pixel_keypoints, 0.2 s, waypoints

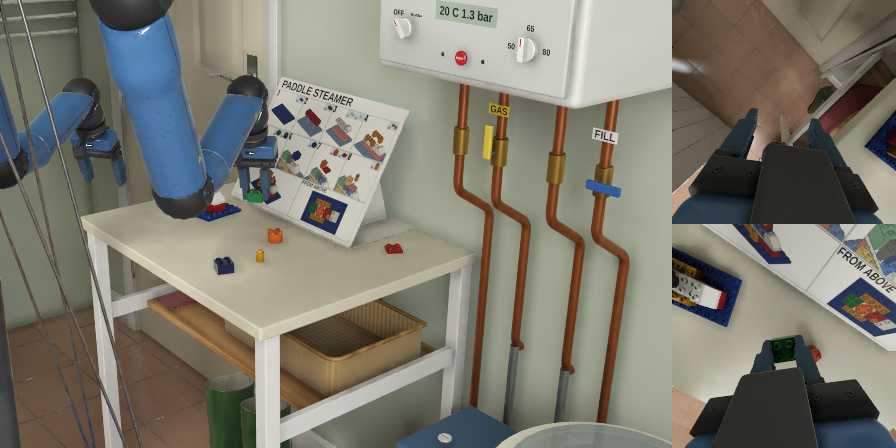R -165 -66 1839, 3 82 57, 99 5 -11, 31. L -536 -108 2061, 6 77 64, 97 12 -23, 72. Base. Camera 677, 2 -94 -35

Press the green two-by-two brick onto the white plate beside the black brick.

R401360520397435517407435522 B500500500
